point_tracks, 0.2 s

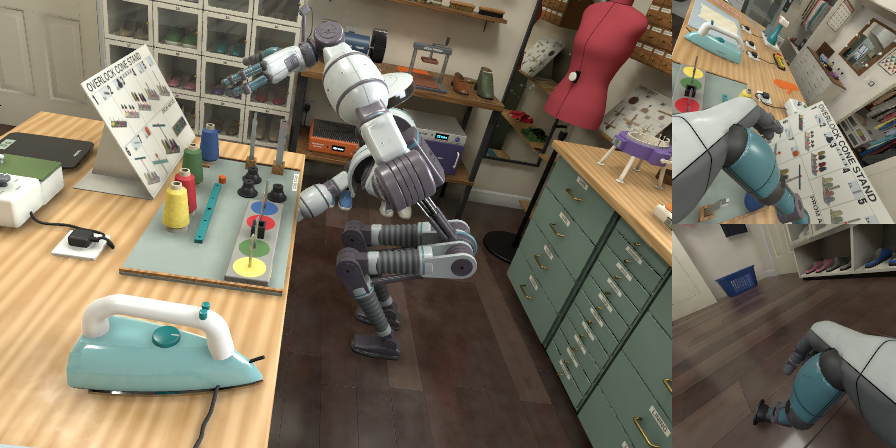R -482 70 2435, -69 71 -14, -63 -49 61, 30, tips 21 23 153, 22 93 155, 9 54 93. L -252 -392 1263, -93 10 35, 20 -66 72, 119, tips 21 14 152, 30 -130 154, 6 -130 154. Base. Camera 1523, 18 -84 -51
0: (255.9, 220.0, 2.452)
1: (241.4, 239.6, 2.420)
2: (236.3, 234.5, 2.450)
3: (0.021, 0.023, 0.153)
4: (0.022, 0.093, 0.155)
5: (0.009, 0.054, 0.093)
10: (279.2, 62.0, 1.221)
11: (247.1, 60.8, 1.313)
12: (228.4, 84.2, 1.213)
13: (0.021, 0.014, 0.152)
14: (0.030, -0.130, 0.154)
15: (0.006, -0.130, 0.154)
base: (0.000, 0.000, 0.000)

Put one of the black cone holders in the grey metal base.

0: (253.2, 226.0, 2.457)
1: (238.2, 245.3, 2.425)
2: (233.4, 240.1, 2.457)
10: (279.1, 62.0, 1.221)
11: (247.0, 60.8, 1.313)
12: (228.4, 84.3, 1.213)
